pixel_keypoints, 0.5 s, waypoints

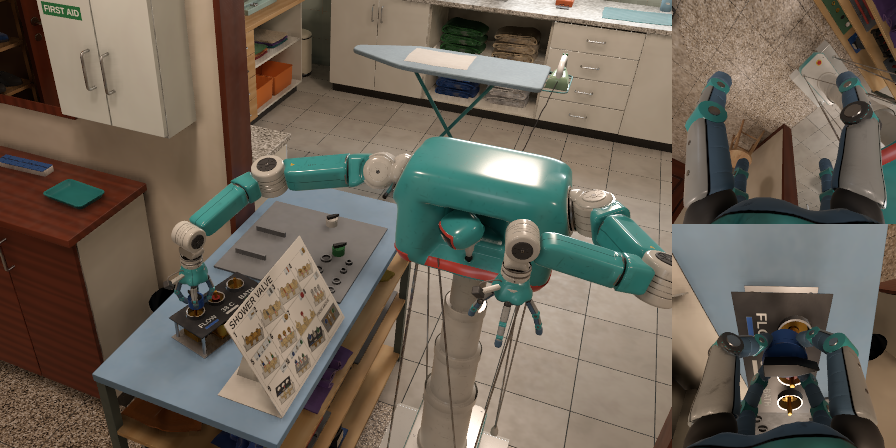R -392 211 1837, -3 83 56, -16 -55 82, 34, tips 0 -24 122, 25 0 122, 0 24 123, -23 0 122. L 369 212 1429, -2 83 55, -92 -23 31, 126, tips 0 73 123, 73 0 123, 0 -73 123, -73 0 123. Base. Camera 1348, 2 -83 -55

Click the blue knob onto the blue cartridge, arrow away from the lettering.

R355558504359616507360602500t500522489i470502483m500468481r528502484 L676578500r500500500 B500500500
